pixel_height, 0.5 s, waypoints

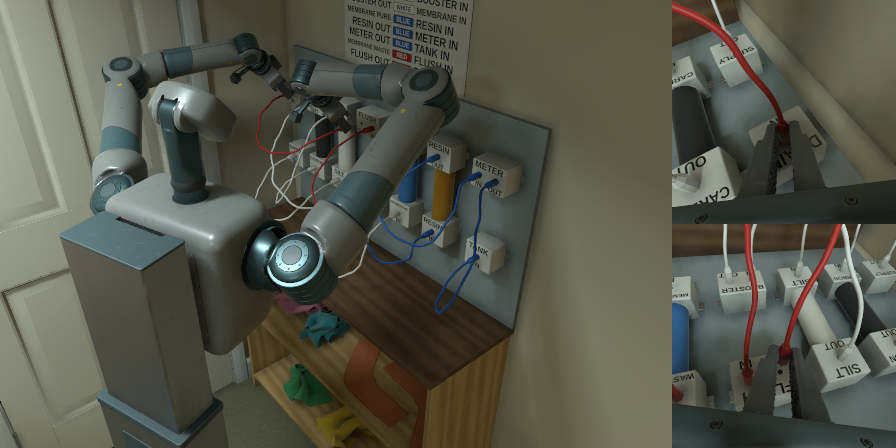R 10 599 1504, 32 71 62, -57 -38 73, 14. L -168 604 1807, 34 70 63, -57 -38 73, 14. Base. Camera 1042, -1 52 85, 100 2 0

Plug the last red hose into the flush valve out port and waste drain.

R342124444500500500486 L286091438500501500515 B500500500
